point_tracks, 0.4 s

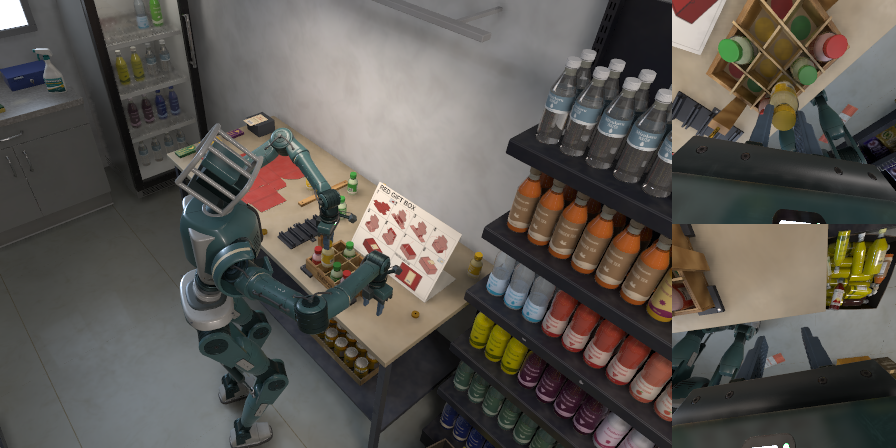R 122 275 1693, -3 76 65, 70 48 -53, 48. L -28 72 1897, -3 75 66, -35 61 -72, 29. Base. Camera 2331, 3 -76 -65
0: (374.7, 281.2, 1.615)
1: (364.4, 300.2, 1.711)
2: (379.5, 311.7, 1.675)
10: (328.2, 217.7, 1.819)
11: (325.1, 246.5, 1.880)
12: (329.8, 238.1, 1.915)
base: (0.000, 0.000, 0.000)

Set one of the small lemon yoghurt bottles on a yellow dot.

0: (374.6, 281.2, 1.615)
1: (364.3, 300.2, 1.711)
2: (379.4, 311.7, 1.675)
10: (327.8, 219.2, 1.823)
11: (324.9, 247.7, 1.885)
12: (329.3, 239.8, 1.918)
